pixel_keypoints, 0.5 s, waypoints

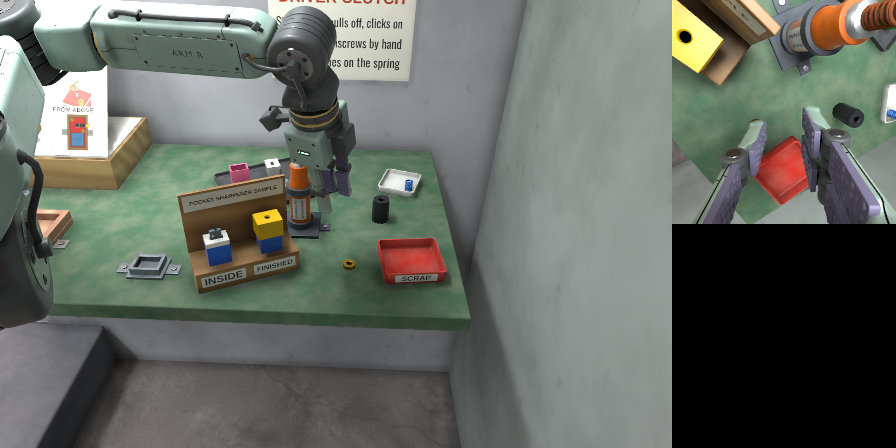R -9 -46 770, 12 63 77, 43 -73 53, 31. Base. Camera 1290, 1 -82 -58

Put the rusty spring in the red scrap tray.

R460331468468428496497399471 B500500500
